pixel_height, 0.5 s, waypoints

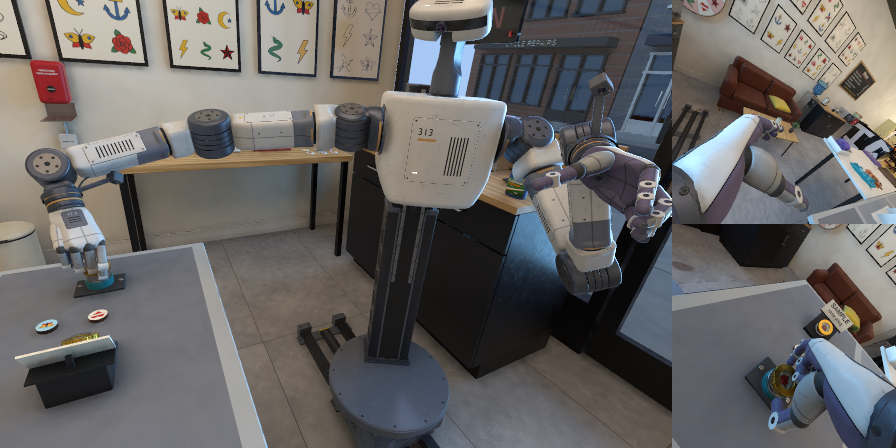R -466 414 602, 0 100 0, 72 0 -69, 34, tips 15 13 110, 15 81 111, 6 43 74, -10 40 65, -21 39 59. L 318 120 397, -83 28 -49, -50 4 87, 96, tips 15 12 123, 21 -106 124, 4 -106 125, -13 -107 122, -28 -104 102. Base. Camera 449, 3 41 91, 100 -7 0

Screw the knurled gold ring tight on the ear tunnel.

R097272033500501500492t501504497i502493496m500500500r500500500l500500500 L587196328 B500500500
